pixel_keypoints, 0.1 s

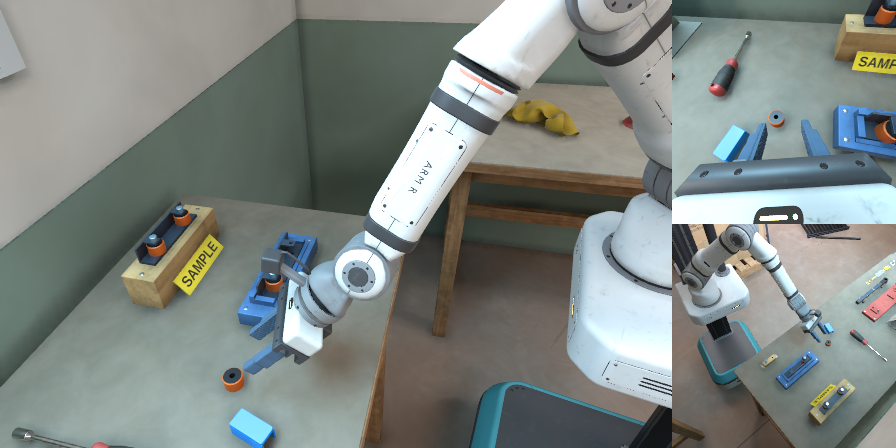R -114 179 654, -68 58 45, 0 -61 79, 48. Camera 599, -4 -79 -61

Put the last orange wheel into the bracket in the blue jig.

R472638496414733491420669497
